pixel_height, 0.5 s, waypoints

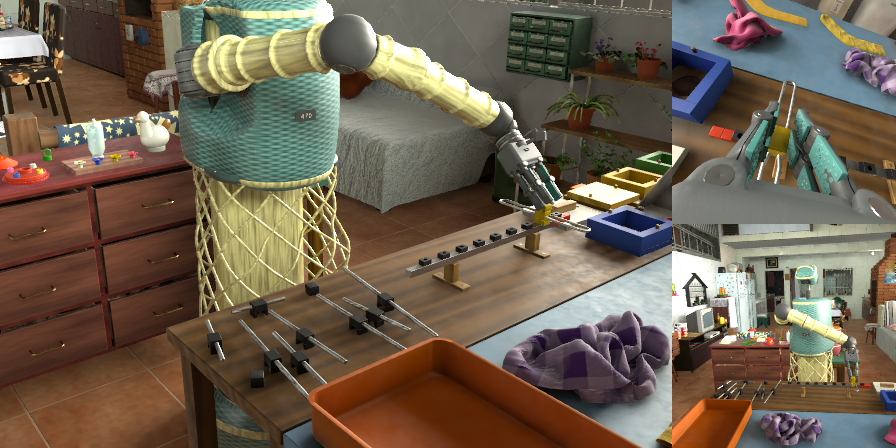R 488 572 1609, 46 67 -59, -79 0 -61, 22. Base. Camera 706, 0 37 93, 100 0 0

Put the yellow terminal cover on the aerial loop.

R545201122500499500488 B500500500
